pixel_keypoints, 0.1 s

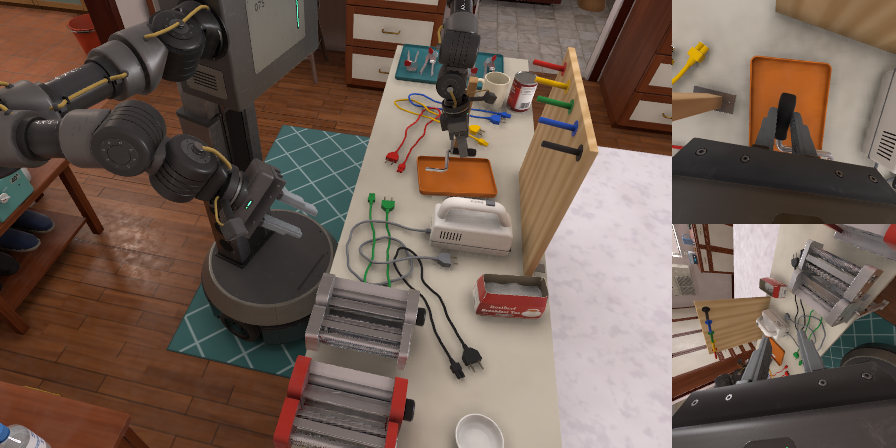R -57 -6 765, 76 34 56, -57 77 30, 36. L 347 -202 1258, 31 72 63, -21 69 -69, 20. Camera 888, 0 -67 -74

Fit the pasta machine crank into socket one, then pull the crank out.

R427468535494480541473505557 L615322475620387479622381467
